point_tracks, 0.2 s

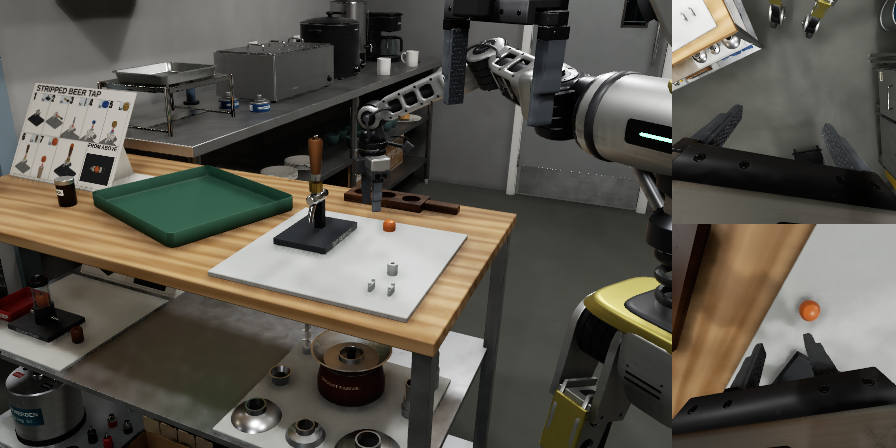R 84 -52 1447, 0 93 37, 32 35 -88, 54. L 151 -118 581, 0 93 37, 47 33 -82, 110. Base. Camera 1406, 0 -93 -37
0: (371.2, 152.5, 1.403)
1: (364.6, 196.7, 1.480)
2: (376.1, 206.4, 1.415)
10: (505.2, -35.8, 0.536)
11: (543.3, 112.2, 0.528)
12: (450.0, 90.3, 0.634)
base: (0.000, 0.000, 0.000)

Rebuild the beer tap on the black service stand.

0: (385.1, 152.7, 1.379)
1: (377.7, 197.6, 1.455)
2: (390.0, 207.5, 1.390)
10: (506.3, -36.1, 0.536)
11: (544.3, 112.1, 0.527)
12: (450.7, 90.1, 0.634)
